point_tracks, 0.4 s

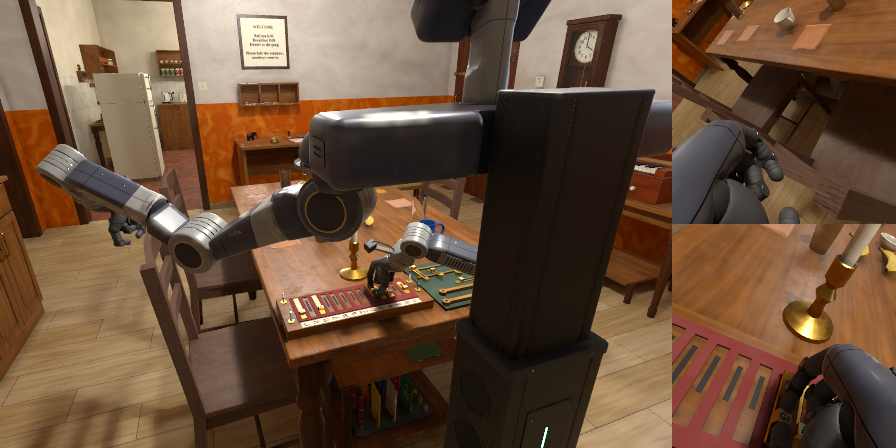R 106 194 1067, -22 94 27, -23 -32 92, 2, tips 18 34 106, 20 57 108, 7 45 63, -10 42 56, -22 42 51. L -482 44 904, 2 93 36, -16 36 -92, 13, tips 17 -27 107, 17 -67 108, 6 -43 74, -10 -40 66, -21 -39 60. Base. Camera 1375, -1 -93 -36
0: (383.7, 253.2, 1.034)
1: (373.9, 294.2, 1.057)
2: (371.5, 290.4, 1.077)
3: (0.018, 0.034, 0.106)
4: (0.020, 0.057, 0.108)
5: (0.007, 0.045, 0.063)
6: (-0.010, 0.042, 0.056)
7: (-0.022, 0.042, 0.051)
10: (120.9, 193.1, 0.860)
11: (127.6, 244.4, 0.889)
12: (136.7, 238.8, 0.919)
13: (0.017, -0.027, 0.107)
14: (0.017, -0.067, 0.108)
15: (0.006, -0.043, 0.074)
16: (-0.010, -0.040, 0.066)
17: (-0.021, -0.039, 0.060)
base: (0.000, 0.000, 0.000)

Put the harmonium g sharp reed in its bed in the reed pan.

0: (383.7, 255.6, 1.037)
1: (373.9, 296.2, 1.061)
2: (371.6, 292.7, 1.079)
3: (0.020, 0.042, 0.103)
4: (0.021, 0.048, 0.102)
5: (0.007, 0.044, 0.064)
7: (-0.021, 0.042, 0.051)
10: (121.1, 193.0, 0.861)
11: (127.7, 244.4, 0.889)
12: (136.9, 238.7, 0.919)
15: (0.006, -0.044, 0.074)
